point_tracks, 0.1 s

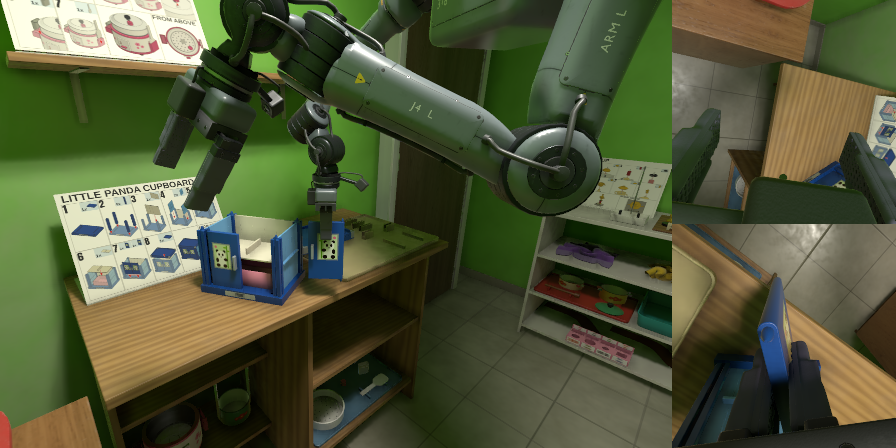R -25 24 872, -2 94 33, -1 33 -94, 14. L -195 -58 434, -52 81 28, -63 -58 52, 94. Base. Camera 500, 2 -94 -33
0: (325.5, 186.1, 0.832)
1: (325.4, 230.1, 0.888)
2: (325.0, 234.8, 0.856)
10: (221.5, 89.9, 0.400)
11: (164.6, 155.1, 0.464)
12: (200.2, 201.6, 0.405)
base: (0.000, 0.000, 0.000)

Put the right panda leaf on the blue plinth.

0: (305.6, 189.5, 0.793)
1: (306.9, 236.2, 0.842)
2: (305.4, 239.2, 0.823)
10: (221.3, 89.4, 0.400)
11: (164.4, 154.7, 0.463)
12: (199.9, 201.2, 0.404)
